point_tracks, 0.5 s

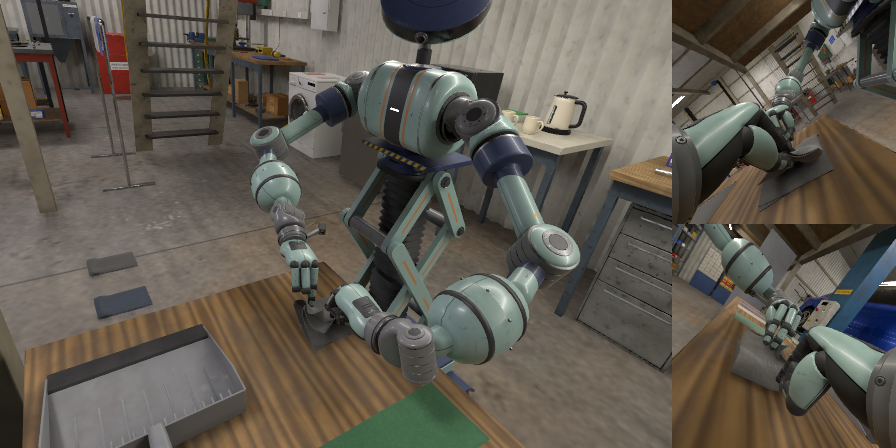R -55 161 786, 8 99 -9, 28 -11 -95, 0, tips 21 44 80, 17 47 124, 6 44 74, -10 40 66. L 5 173 731, -42 43 80, 38 88 -28, 0, tips 14 -37 126, 24 -49 125, 7 -51 126, -10 -43 55. Camera 1379, 9 -88 -46
0: (304.1, 243.2, 0.796)
1: (307.4, 300.8, 0.796)
2: (309.5, 301.7, 0.776)
3: (0.021, 0.044, 0.080)
4: (0.017, 0.047, 0.124)
5: (0.006, 0.044, 0.074)
6: (-0.010, 0.040, 0.066)
10: (368.6, 295.5, 0.636)
11: (339.8, 318.1, 0.729)
12: (335.8, 308.2, 0.734)
13: (0.014, -0.037, 0.126)
14: (0.024, -0.049, 0.125)
15: (0.007, -0.051, 0.126)
16: (-0.010, -0.043, 0.055)

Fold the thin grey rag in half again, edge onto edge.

0: (304.1, 243.8, 0.797)
1: (307.4, 301.3, 0.796)
2: (309.5, 302.2, 0.777)
4: (0.017, 0.046, 0.123)
5: (0.007, 0.044, 0.075)
10: (373.4, 305.4, 0.629)
11: (339.8, 316.5, 0.728)
12: (336.5, 306.3, 0.730)
13: (0.016, -0.057, 0.119)
14: (0.021, -0.041, 0.122)
15: (0.006, -0.042, 0.122)
